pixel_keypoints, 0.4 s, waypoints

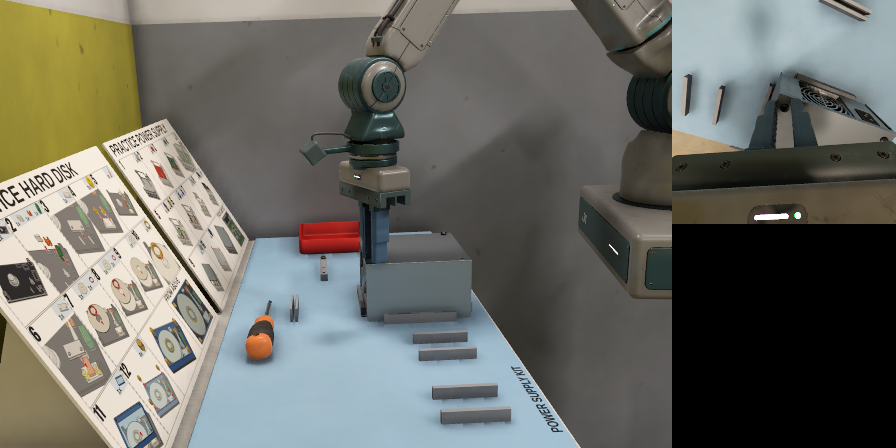R 53 38 921, 3 97 24, -46 -20 86, 15. Base. Camera 369, -3 -97 -24

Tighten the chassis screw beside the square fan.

R536411501550540515525539487 B500500500
